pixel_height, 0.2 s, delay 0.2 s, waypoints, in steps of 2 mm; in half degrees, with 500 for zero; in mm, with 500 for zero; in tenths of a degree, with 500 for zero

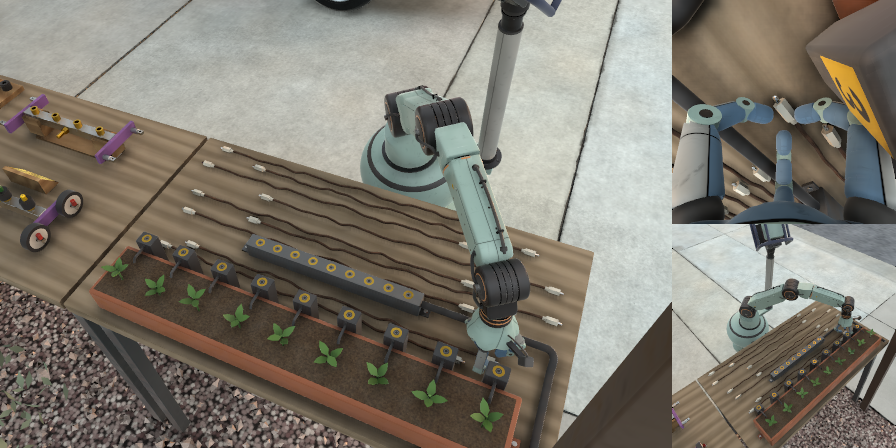R 274 1042 513, 7 100 -4, -100 8 2, 26, tips 0 -21 133, 18 10 133, -18 10 133. Base. Camera 1908, -3 77 64, 100 3 0

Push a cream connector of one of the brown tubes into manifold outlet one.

R486356429500500500501t500500500i500500500m500500500 B499500500
